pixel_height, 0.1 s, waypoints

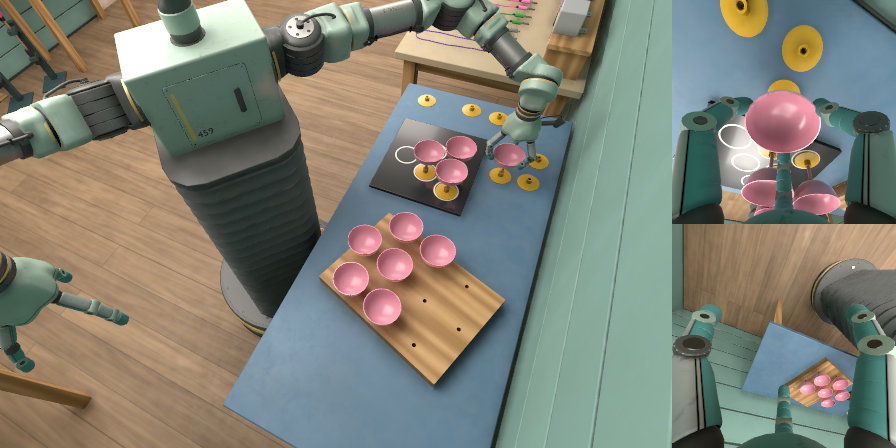R -461 566 206, 0 100 0, 53 0 85, 142, tips 0 -82 147, 71 41 147, -71 41 147. L 422 858 753, 0 100 0, 49 0 -87, 75, tips 0 44 146, 40 -24 147, -40 -24 146. Base. Camera 952, -6 84 54, 100 8 0

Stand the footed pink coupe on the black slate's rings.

R069317386500500500500 L510150110499500500485t500487497i484509497m517510497 B500500500
